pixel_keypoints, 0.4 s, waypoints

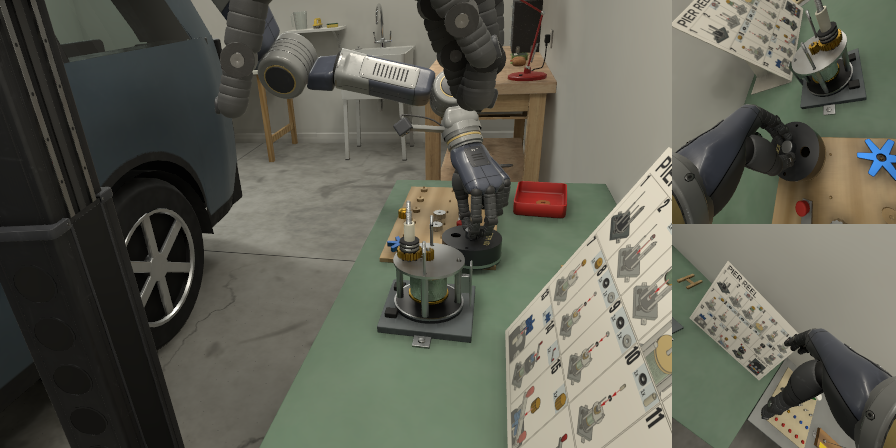R 5 -69 245, 8 91 42, 99 -4 -11, 96, tips 15 -12 123, 21 106 124, 4 106 125, -13 107 122, -28 104 102. L 232 6 842, 9 91 41, -26 -38 89, 18, tips 15 -30 125, 24 -62 126, 6 -63 125, -10 -40 66, -22 -39 60. Base. Camera 1288, -8 -91 -42

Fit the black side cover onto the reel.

R488056500 L636404500632501491637507509t501486496i499509498m500506498r500500498l501500498 B500500500
